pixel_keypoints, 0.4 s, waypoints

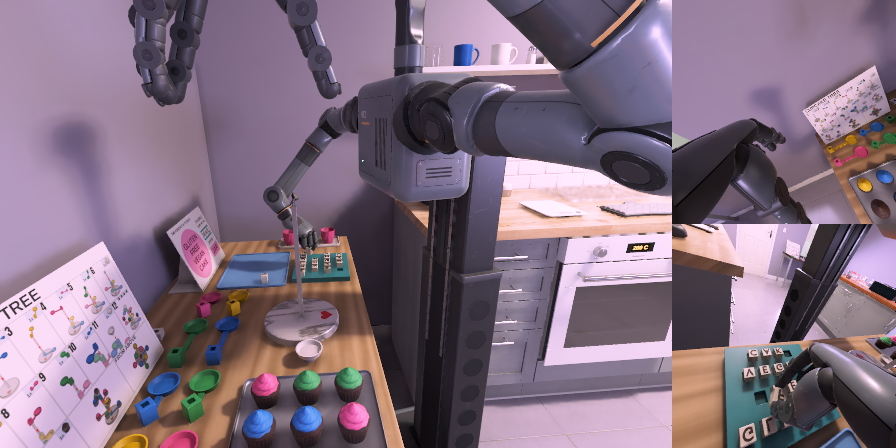R -100 85 1255, 13 84 52, 77 25 -59, 6, tips 17 31 124, 25 61 124, 6 45 63, -14 43 56. L -64 -107 261, 3 95 31, 97 -10 21, 96, tips 17 13 122, 29 -106 123, 6 -107 125, -18 -107 121. Base. Camera 549, -3 -95 -31

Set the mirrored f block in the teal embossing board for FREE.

R476492509476532507480533516t503511497i499489496m500499500r500499500 L396082499 B500500500
